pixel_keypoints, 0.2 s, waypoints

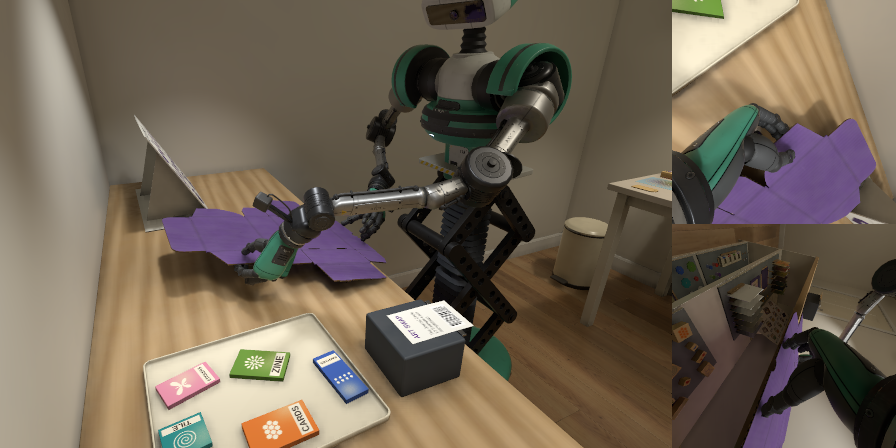R 55 16 1164, -77 60 -20, 48 34 -81, 96, tips 15 -12 123, 21 97 127, 4 106 125, -13 107 122, -28 103 103. L -192 73 853, -66 2 75, 20 -96 21, 15, tips 15 -32 125, 24 -62 125, 6 -62 126, -10 -40 66, -22 -39 60. Base. Camera 475, 1 -92 -39

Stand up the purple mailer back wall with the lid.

R549470500508497500529518500t500501500i501499500m499500501r500500500l500501499 L440554500409541499406559501t500494500i500505500m500505500r500500500l500500500 B500500500
